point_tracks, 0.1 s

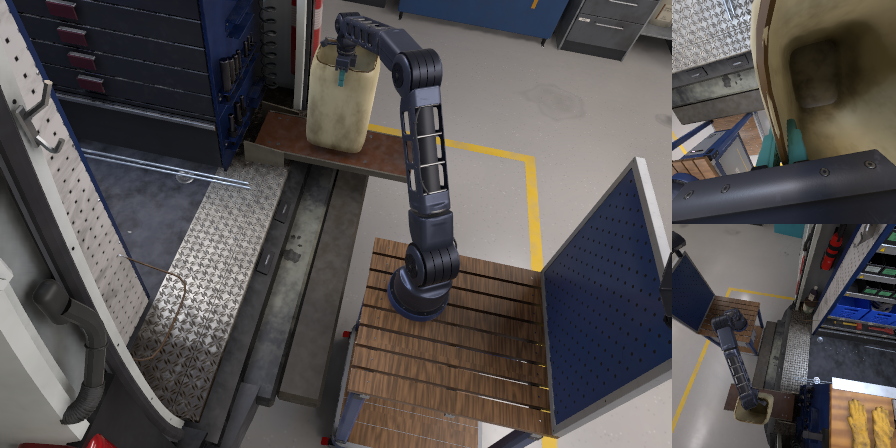R 21 -542 1834, -11 67 74, 19 -71 68, 10. Camera 2241, 9 -60 -80
0: (344.4, 51.6, 1.746)
1: (339.8, 82.9, 1.824)
2: (341.2, 78.9, 1.844)

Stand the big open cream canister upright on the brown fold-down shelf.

0: (344.3, 52.6, 1.747)
1: (340.0, 82.7, 1.830)
2: (341.0, 79.9, 1.844)
